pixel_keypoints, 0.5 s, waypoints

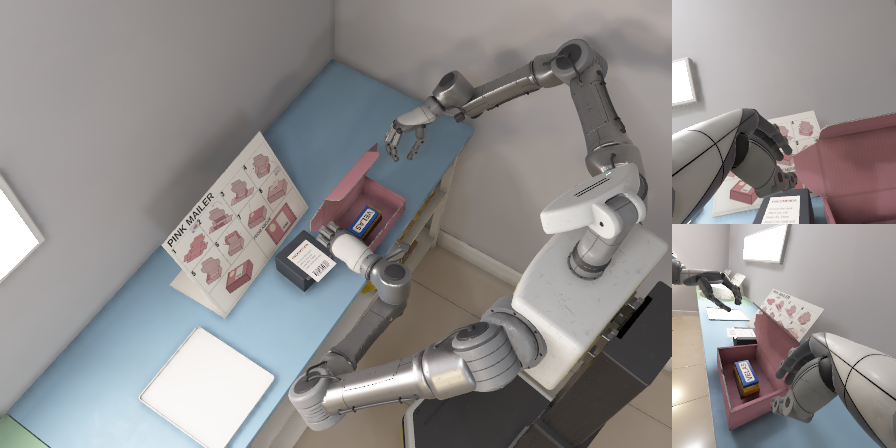R 189 -193 1960, -15 81 57, -97 -1 -25, 26, tips 15 29 134, 25 72 136, 6 72 135, -11 73 131. L 1 28 1790, -31 -19 93, 76 53 36, 25, tips 15 -30 134, 25 -71 135, 7 -72 135, -11 -72 131. Base. Camera 2527, 1 -53 -85

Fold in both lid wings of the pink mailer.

R580318503572381493560375497t500500500i500499500m500500500 L483524499491514499478505507t501500500i499499500r500499500 B500500500
